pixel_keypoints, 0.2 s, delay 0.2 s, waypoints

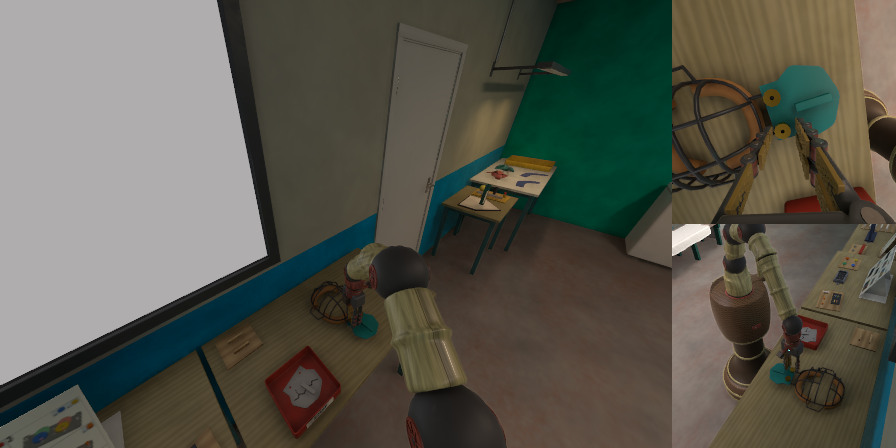R 72 413 978, 0 86 51, 52 43 -74, 37. Base. Camera 1770, 0 -86 -51

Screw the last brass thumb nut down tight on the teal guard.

R516612502511639483520641522 B501501500
